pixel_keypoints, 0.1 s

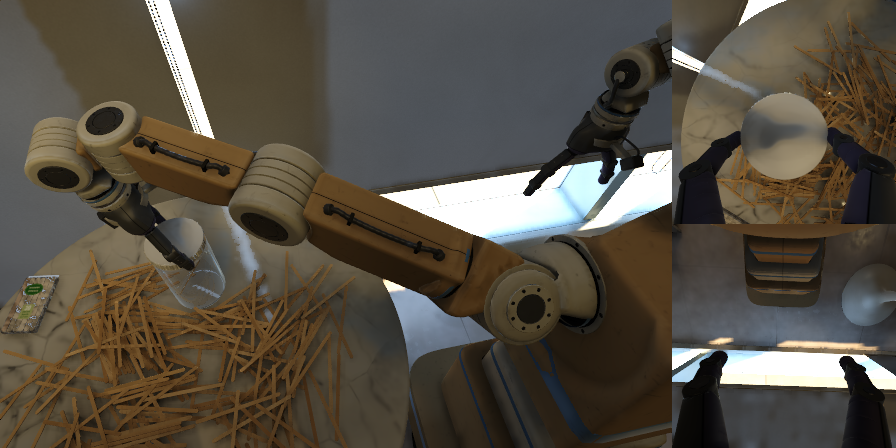R 426 -74 750, 2 60 80, -98 16 -10, 126, tips 0 -74 146, 0 74 147. L -274 28 684, 21 46 86, 60 63 -49, 92, tips 0 55 146, 0 -54 146. Camera 728, -1 -60 -80

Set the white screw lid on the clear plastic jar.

R761363500 L291470501350557503325495499t500501500i500499500
